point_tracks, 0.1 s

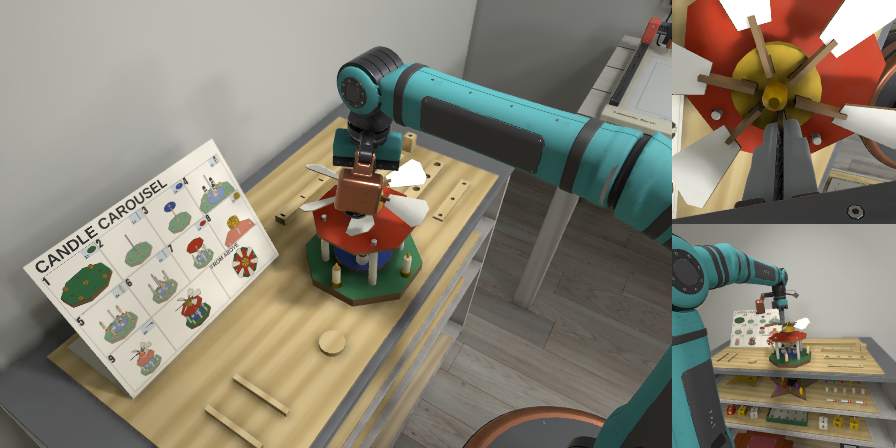R 51 -58 930, -1 70 71, 99 9 -7, 3. Base. Camera 834, 0 -72 -70
0: (367.0, 136.8, 0.845)
1: (357.0, 190.4, 0.931)
2: (369.5, 191.5, 0.930)
base: (0.000, 0.000, 0.000)

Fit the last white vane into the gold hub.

0: (366.9, 141.5, 0.849)
1: (358.2, 194.2, 0.936)
2: (369.2, 194.8, 0.935)
